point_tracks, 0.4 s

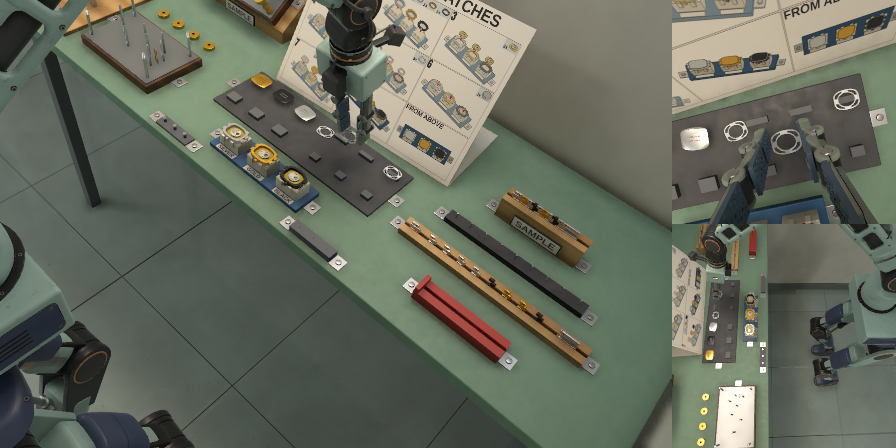R 30 -171 1055, 4 48 87, 75 57 -35, 32. Base. Camera 1616, 11 -62 -78
0: (351.0, 77.8, 0.950)
1: (341.1, 117.7, 1.064)
2: (363.7, 133.1, 1.046)
base: (0.000, 0.000, 0.000)

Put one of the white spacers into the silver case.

0: (296.3, 61.4, 0.931)
1: (292.6, 104.8, 1.044)
2: (313.1, 119.3, 1.027)
